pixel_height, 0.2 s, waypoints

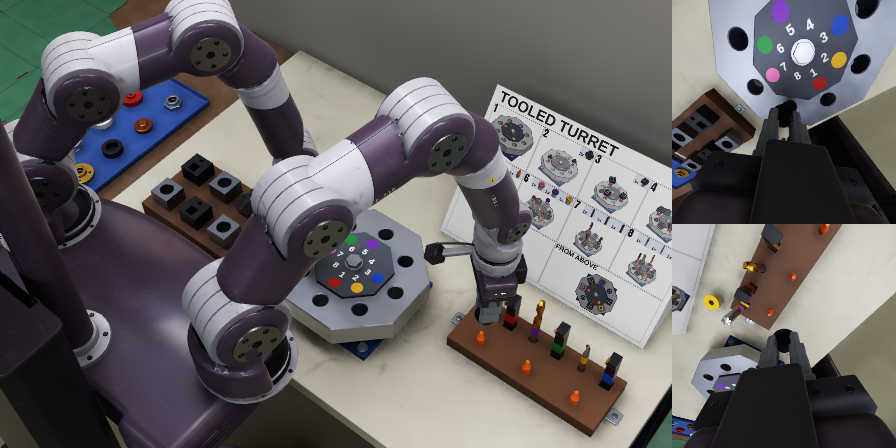R 186 1187 795, 0 100 0, 9 0 -100, 18. L -103 1216 954, 0 100 0, 8 0 -100, 18. Base. Camera 1362, -3 77 63, 100 4 0

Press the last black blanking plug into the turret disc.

R486307176500500500491 L302243146500500500491 B483493499
